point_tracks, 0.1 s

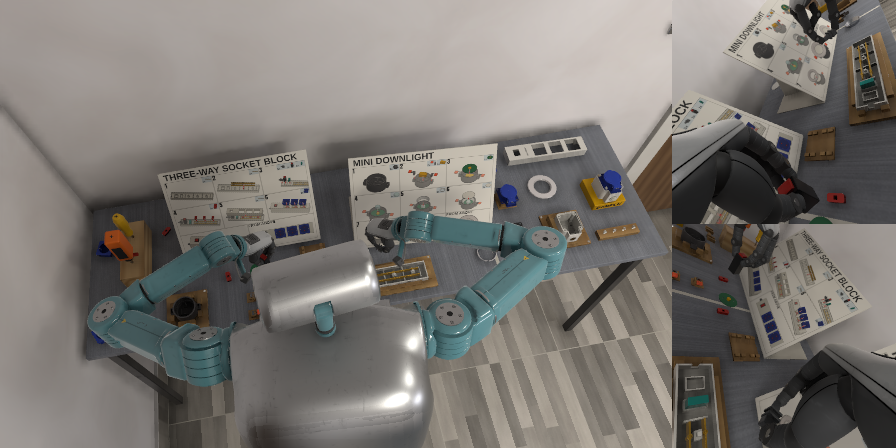R 119 58 1508, 5 49 87, -78 -53 34, 14, tips 15 27 124, 15 66 125, 7 45 62. L -198 93 1505, 4 49 87, -63 69 -36, 13, tips 15 -33 124, 21 -61 125, 4 -61 125. Base. Camera 1498, -4 -49 -87
0: (379.2, 222.7, 1.404)
1: (383.1, 247.4, 1.502)
2: (373.2, 240.7, 1.514)
3: (0.015, 0.027, 0.124)
4: (0.015, 0.066, 0.125)
5: (0.007, 0.045, 0.062)
10: (255.8, 236.2, 1.401)
11: (259.0, 261.1, 1.499)
12: (267.1, 252.6, 1.511)
13: (0.015, -0.033, 0.124)
14: (0.021, -0.061, 0.125)
15: (0.004, -0.061, 0.125)
base: (0.000, 0.000, 0.000)

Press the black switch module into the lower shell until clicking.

0: (379.3, 222.6, 1.404)
1: (381.1, 245.9, 1.505)
2: (375.3, 242.0, 1.511)
3: (0.016, 0.038, 0.121)
4: (0.017, 0.056, 0.122)
10: (255.9, 236.2, 1.400)
11: (260.7, 259.5, 1.501)
12: (265.7, 254.2, 1.508)
13: (0.016, -0.048, 0.119)
14: (0.020, -0.052, 0.122)
15: (0.004, -0.056, 0.123)
base: (0.000, 0.000, -0.001)
